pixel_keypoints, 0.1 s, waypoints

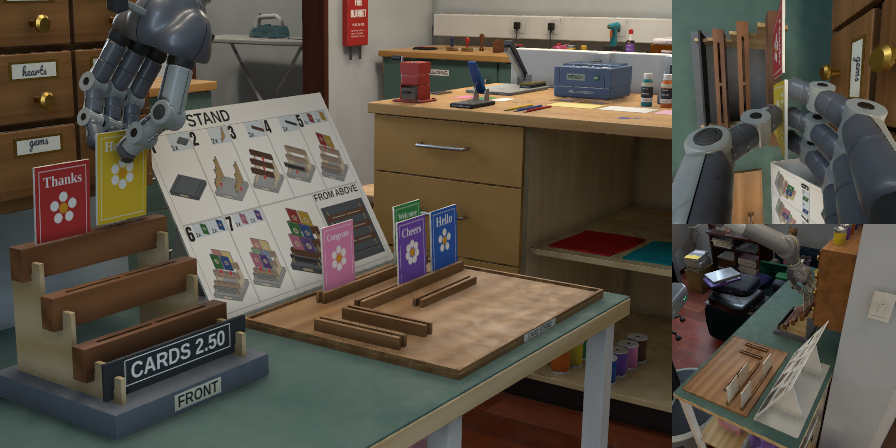R -240 -96 1225, -39 92 4, -74 -34 57, 0, tips 0 -13 176, 30 9 178, 0 10 177, -30 9 178. Base. Camera 448, 0 -98 -22

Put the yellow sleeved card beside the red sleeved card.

R329230501t500510496i500495498m500497499r500496499 B500500500
